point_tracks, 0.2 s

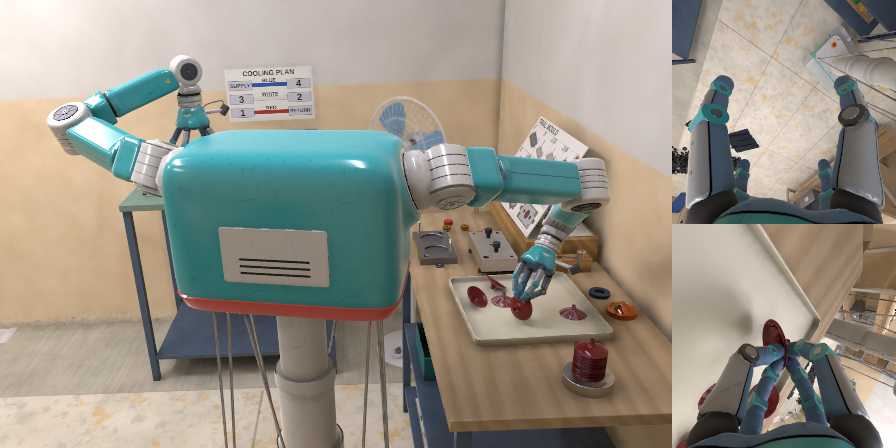R 445 173 1473, -48 87 -12, -87 -48 -3, 4, tips 0 -9 122, 11 0 122, 0 9 122, -6 0 123. L -351 -171 1561, 5 93 37, 98 4 -21, 126, tips 0 73 123, 73 0 123, 0 -73 123, -73 0 123. Base. Camera 796, -5 -93 -37
0: (543.4, 251.4, 1.488)
1: (525.8, 297.8, 1.474)
2: (517.1, 293.0, 1.473)
3: (0.000, -0.009, 0.122)
4: (0.011, 0.000, 0.122)
5: (0.000, 0.009, 0.122)
6: (-0.006, 0.000, 0.123)
10: (190.0, 108.1, 1.517)
11: (223.3, 155.7, 1.546)
12: (169.7, 155.0, 1.577)
13: (0.000, 0.073, 0.123)
14: (0.073, 0.000, 0.123)
15: (0.000, -0.073, 0.123)
16: (-0.073, 0.000, 0.123)
base: (0.000, 0.000, 0.000)

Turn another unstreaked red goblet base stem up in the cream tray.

0: (537.1, 265.2, 1.487)
1: (513.7, 306.2, 1.452)
2: (507.2, 300.7, 1.453)
3: (0.000, 0.001, 0.117)
4: (-0.003, 0.000, 0.114)
5: (0.000, -0.006, 0.114)
6: (0.009, 0.000, 0.113)
10: (189.9, 108.0, 1.517)
11: (223.3, 155.6, 1.546)
12: (169.6, 154.9, 1.577)
